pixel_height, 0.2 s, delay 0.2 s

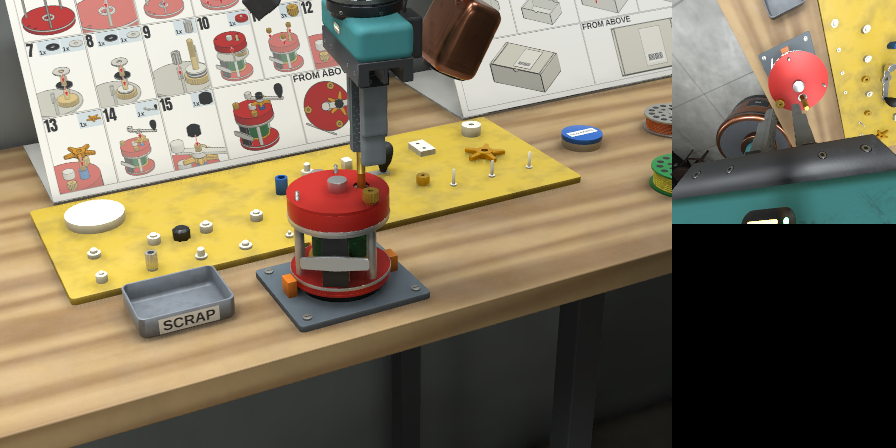R 16 360 859, 0 100 1, -27 -1 96, 23. Base. Camera 515, -1 45 89, 100 3 0

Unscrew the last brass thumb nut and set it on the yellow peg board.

R369156146500514500500 B500500500
